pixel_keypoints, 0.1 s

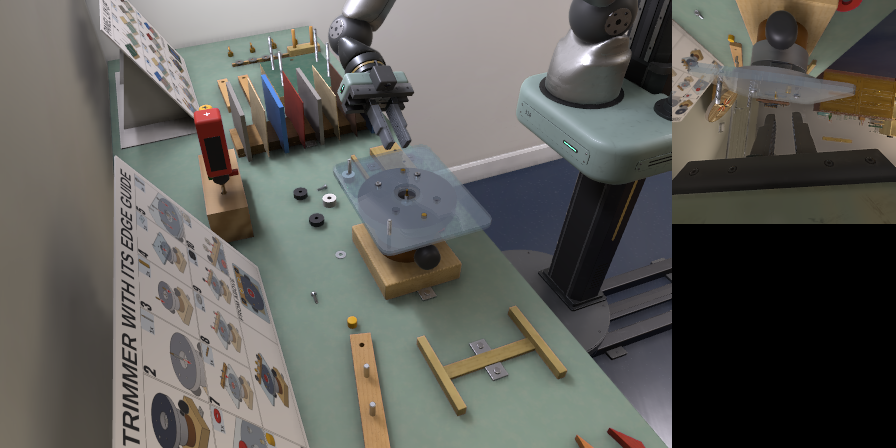R 94 -133 841, 31 87 -39, 90 -14 40, 20. Base. Camera 641, -5 -75 -66

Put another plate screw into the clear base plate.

R527274502540367512559366517 B500500500
